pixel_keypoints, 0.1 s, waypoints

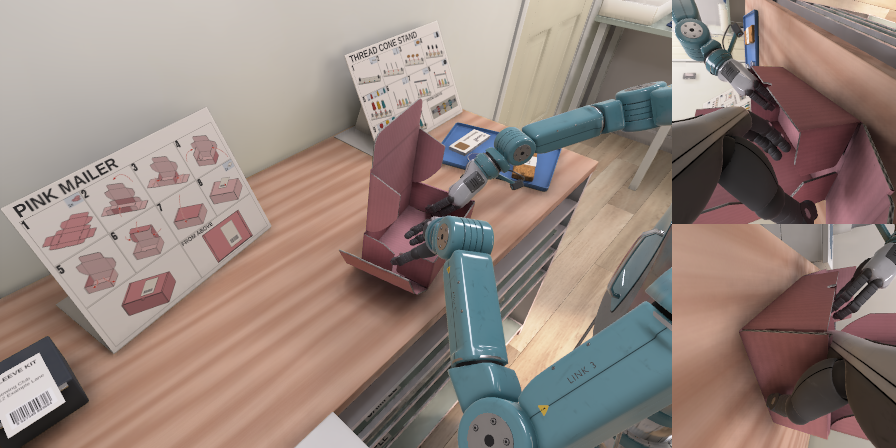R 239 -39 1074, -54 34 78, -57 53 -62, 6, tips 16 37 123, 21 58 124, 4 58 125. L 140 47 888, -61 33 73, -54 50 -68, 63, tips 16 -2 122, 21 -80 125, 4 -80 125. Base. Camera 698, 0 -76 -65

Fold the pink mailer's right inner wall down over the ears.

R637450506600473503597480508t499506498i500499499m500494497 L638528373590586413609547396t499490502i500500500m500500500 B500500500
